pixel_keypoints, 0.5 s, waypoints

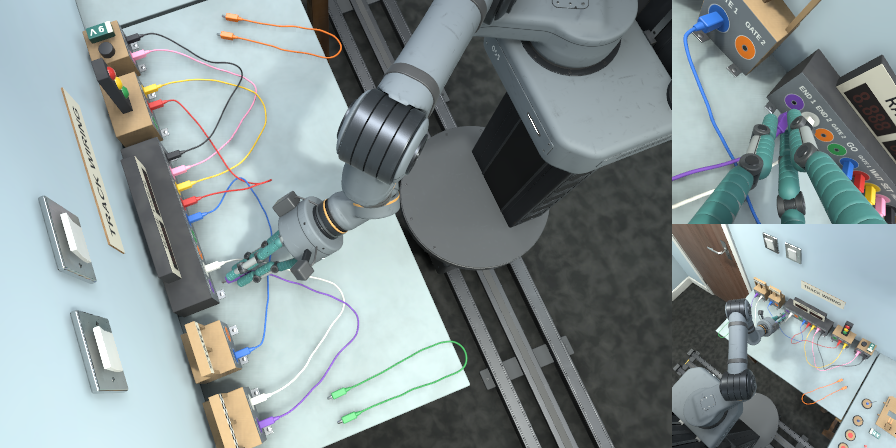R -172 89 1043, -78 46 43, -49 -2 -87, 14. Base. Camera 1078, 0 -26 -96

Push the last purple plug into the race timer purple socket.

R440536498394580493387581504
